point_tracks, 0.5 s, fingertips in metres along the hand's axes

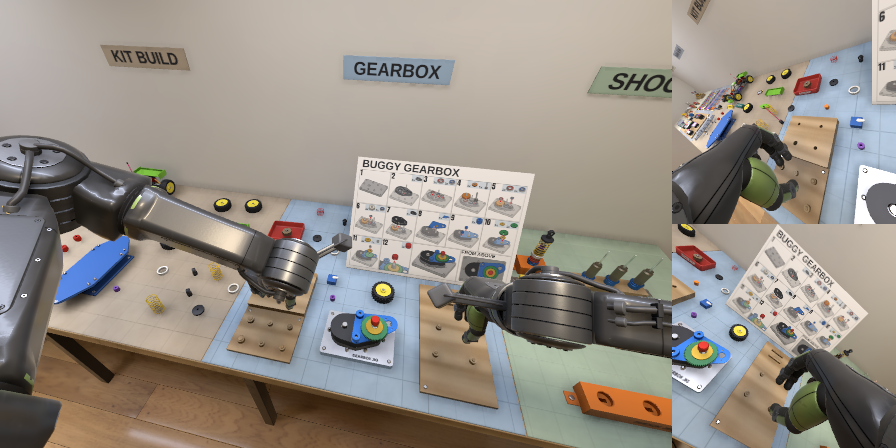R 225 176 505, -1 78 62, 20 -61 77, 26, tips 15 26 124, 24 68 126, 6 68 125, -10 40 66, -22 39 59. L -105 147 591, 2 76 65, 58 52 -63, 27, tips 15 -26 124, 24 -68 125, 6 -68 125, -10 -40 66, -22 -39 59. Base. Camera 625, 0 -76 -65
0: (488.3, 278.5, 0.431)
1: (467.2, 336.7, 0.488)
2: (463.4, 313.2, 0.523)
3 thumb: (0.015, 0.026, 0.124)
4 index: (0.024, 0.068, 0.126)
5 middle: (0.006, 0.068, 0.125)
6 ring: (-0.010, 0.040, 0.066)
7 little: (-0.022, 0.039, 0.059)
10: (273.6, 254.4, 0.514)
11: (288.5, 303.5, 0.577)
12: (277.7, 287.9, 0.606)
13 thumb: (0.015, -0.026, 0.124)
14 index: (0.024, -0.068, 0.125)
15 middle: (0.006, -0.068, 0.125)
16 ring: (-0.010, -0.040, 0.066)
17 little: (-0.022, -0.039, 0.059)
base: (0.000, 0.000, 0.000)

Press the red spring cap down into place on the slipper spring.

0: (489.7, 278.7, 0.430)
1: (468.7, 337.0, 0.487)
2: (464.8, 313.3, 0.523)
4 index: (0.024, 0.068, 0.125)
6 ring: (-0.010, 0.040, 0.065)
7 little: (-0.022, 0.040, 0.059)
10: (273.7, 254.4, 0.514)
11: (288.5, 303.5, 0.577)
12: (277.8, 287.9, 0.606)
13 thumb: (0.016, -0.026, 0.124)
17 little: (-0.021, -0.039, 0.059)
